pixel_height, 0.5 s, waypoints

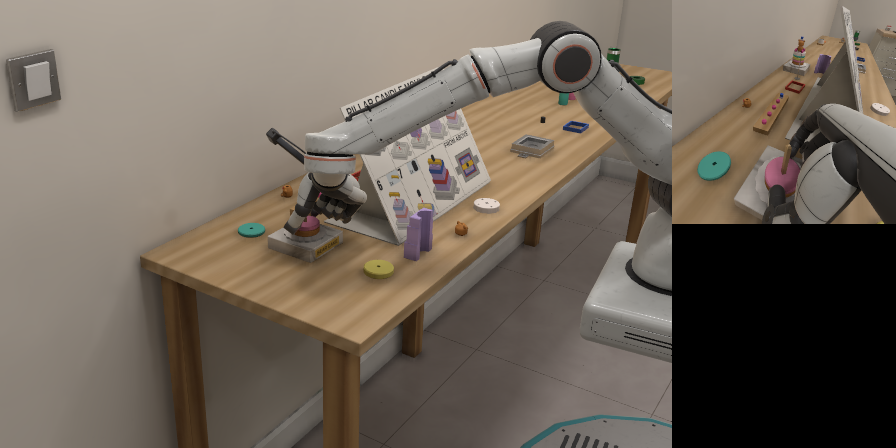R -60 692 1459, -40 89 23, 50 -1 87, 30, tips 24 31 157, 23 101 157, 9 64 89, -15 60 80, -31 59 72. Base. Camera 744, 0 43 90, 100 0 0

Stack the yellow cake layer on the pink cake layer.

R311202098500500500507t496495511i498506512m500499508r500498505l500498504
